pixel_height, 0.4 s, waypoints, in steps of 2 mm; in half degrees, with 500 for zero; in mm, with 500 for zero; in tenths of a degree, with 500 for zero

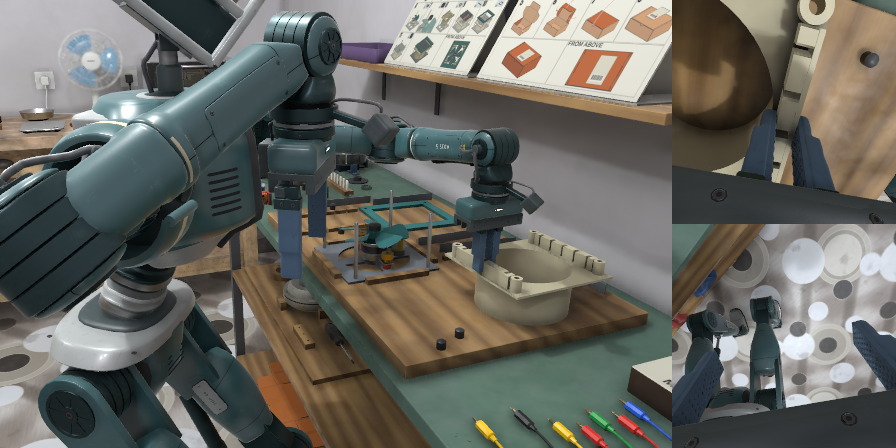R -32 233 606, 0 100 0, -18 0 -98, 110. L 265 410 976, 0 100 0, -91 0 -41, 15. Base. Camera 1333, 0 33 95, 100 -1 0

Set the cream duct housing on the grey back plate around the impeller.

R304244550 L458183527499446500485 B500500500
